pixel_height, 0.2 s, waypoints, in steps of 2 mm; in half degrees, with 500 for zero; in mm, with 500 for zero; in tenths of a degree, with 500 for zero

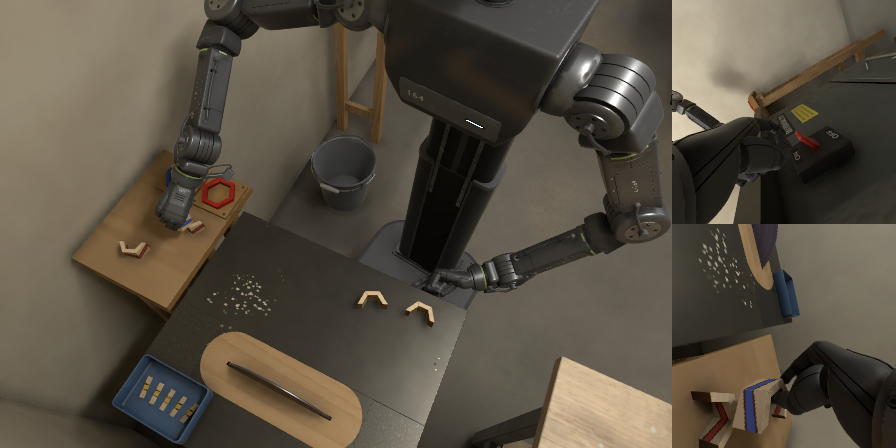R -381 891 504, -49 87 2, -13 -5 -99, 0, tips 13 30 104, 14 47 105, 6 38 53, -9 35 47, -18 35 43. L 194 1058 377, -66 26 -70, 72 0 -69, 0, tips 28 -65 79, 24 -92 102, 4 -33 53, -8 -31 49, -19 -31 46. Base. Camera 1878, -2 87 49, 100 2 0

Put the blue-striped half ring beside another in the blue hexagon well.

R170209494500533501500t501512496i502489495m500500500r500500500l500500500 L426301410t500499500i500500500m500500500r500499500l501501500 B500500500
